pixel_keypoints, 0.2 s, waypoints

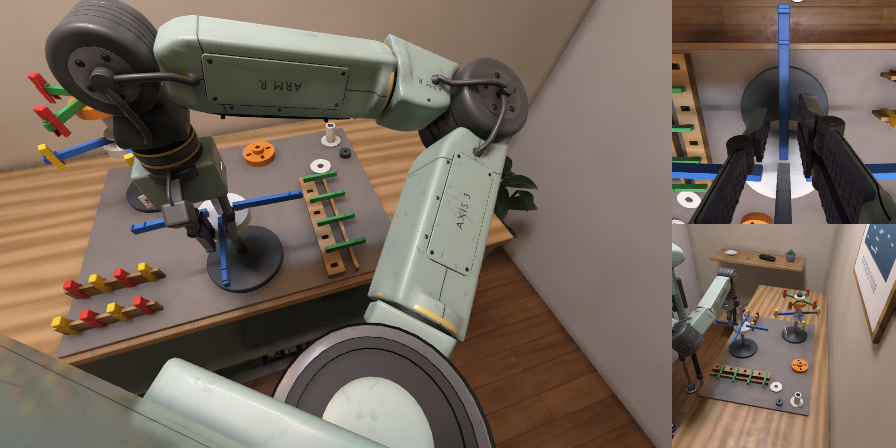R -178 12 421, 1 60 80, -96 23 -16, 24. Base. Camera 538, 0 -59 -81

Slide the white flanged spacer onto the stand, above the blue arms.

R345407463396495472366505471 B500500500
